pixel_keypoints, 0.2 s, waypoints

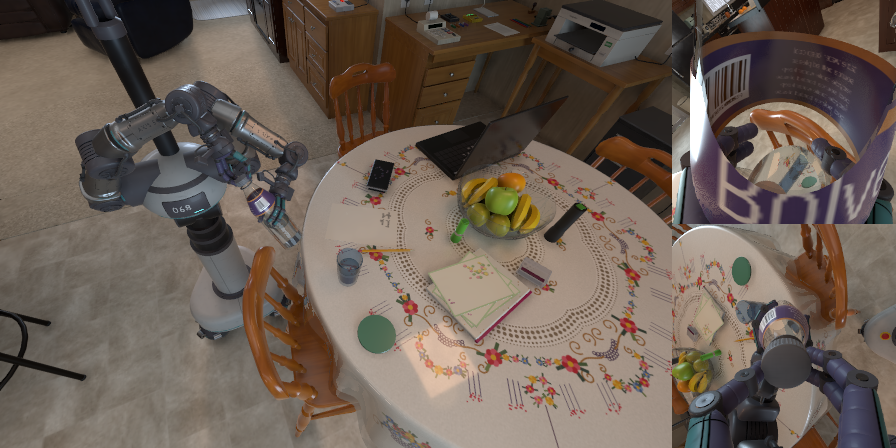R -203 -100 662, 44 72 53, -87 20 44, 23, tips 0 -16 95, 8 19 96, -8 17 96. L -163 -9 714, -34 92 -22, -69 -8 72, 38, tips 0 25 94, 8 -23 96, -8 -26 97. Camera 764, 2 -62 -78

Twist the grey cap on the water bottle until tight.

R370357500411427504401432495t500534472i500466480m500469483 L449425500425491493434493507t500465482i500531488m500533486
